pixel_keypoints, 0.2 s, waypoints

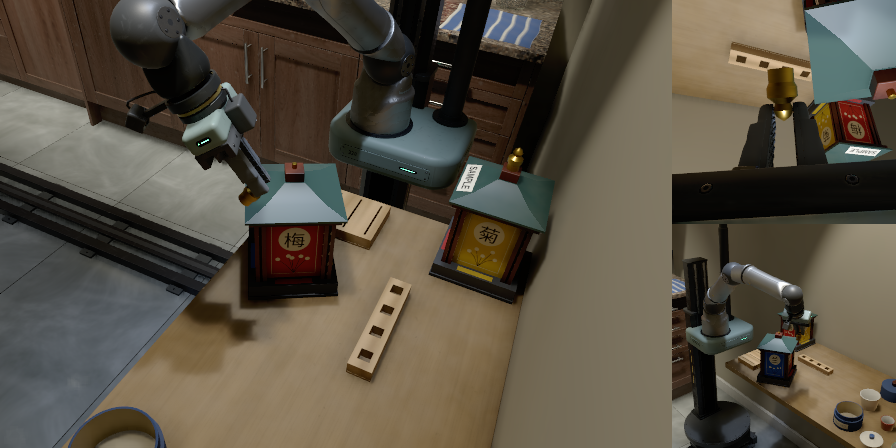R -103 -57 686, 45 68 59, -1 -65 76, 14. Camera 686, 8 -75 -65

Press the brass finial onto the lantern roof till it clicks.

R370282514431393508433381493
